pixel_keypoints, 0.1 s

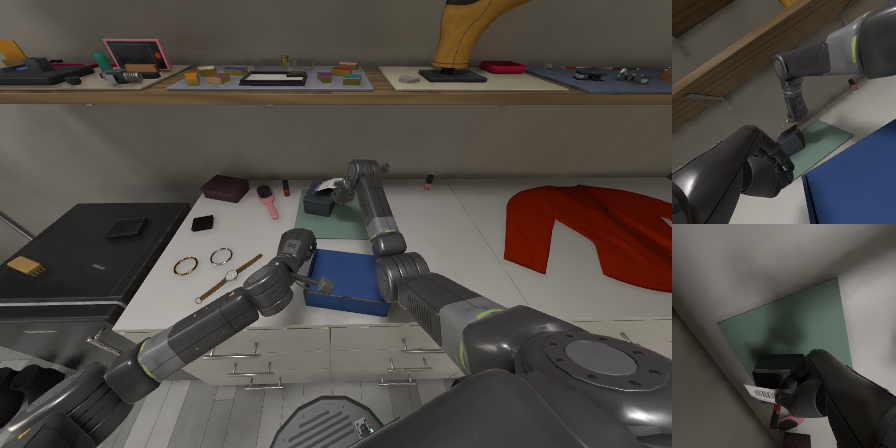R 4 -144 837, -49 -42 76, 11 84 53, 0, tips 14 44 124, 16 54 126, 6 45 63, -10 43 56, -22 42 51. L -69 69 619, 13 25 96, -13 96 -23, 0, tips 15 -42 124, 22 -52 125, 4 -49 125, -12 -51 122, -28 -85 109. Base. Head -22 43. Camera 1411, 1 -72 -70

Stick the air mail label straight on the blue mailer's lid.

R521455490501436488501444488t503517493i503482493m500499500r500500500l500500500 L462525500t501498499i499503499m500501500r500500500l500500500 B500500500
